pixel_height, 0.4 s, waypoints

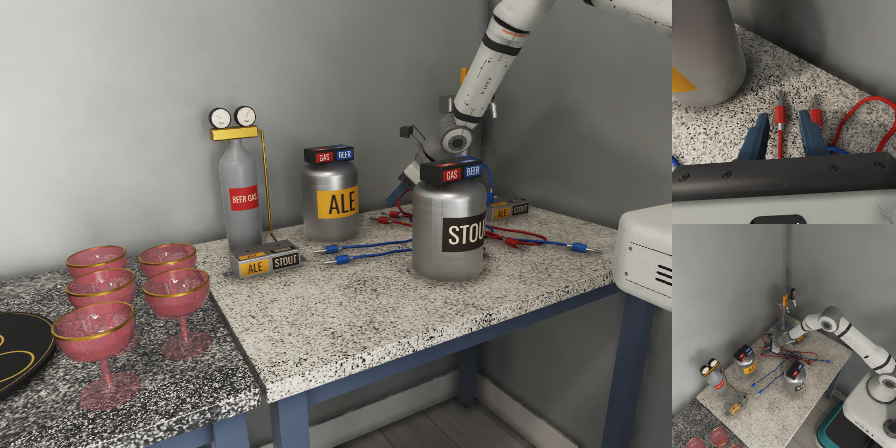R 135 300 1135, -55 73 40, 48 -12 87, 32. Camera 375, -1 31 95, 100 4 0

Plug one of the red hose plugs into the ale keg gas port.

R388208040491512512500
